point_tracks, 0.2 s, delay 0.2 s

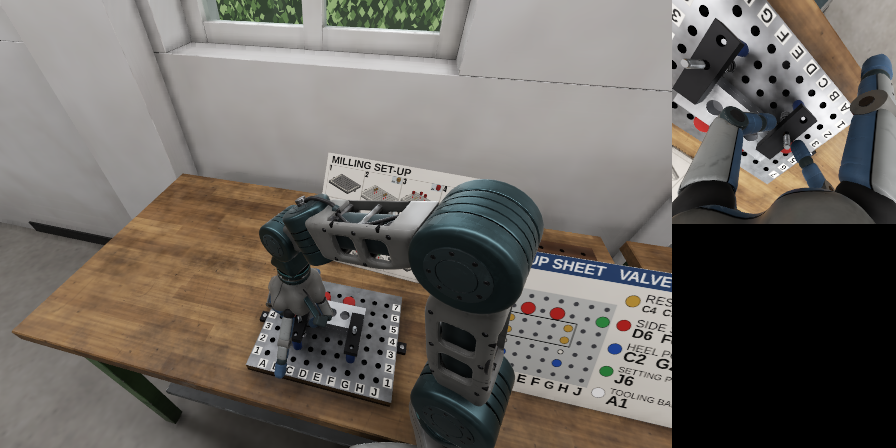R -76 205 668, -1 73 68, -97 -17 17, 35, tips 0 -27 157, 120 0 142, 0 27 157, -119 0 142. Base. Head 14 43. Camera 1553, 0 -73 -68
0: (295.3, 284.5, 0.586)
1: (311.9, 320.1, 0.664)
2: (287.9, 314.6, 0.673)
3: (0.000, -0.027, 0.157)
4: (0.120, 0.000, 0.142)
5: (0.000, 0.027, 0.157)
6: (-0.119, 0.000, 0.142)
base: (0.000, 0.000, 0.000)
head: (0.249, 0.751)

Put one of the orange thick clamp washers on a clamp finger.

0: (294.7, 269.7, 0.556)
1: (312.1, 308.8, 0.633)
2: (287.1, 303.2, 0.642)
4: (0.124, 0.000, 0.138)
6: (-0.124, 0.000, 0.138)
head: (0.247, 0.752)
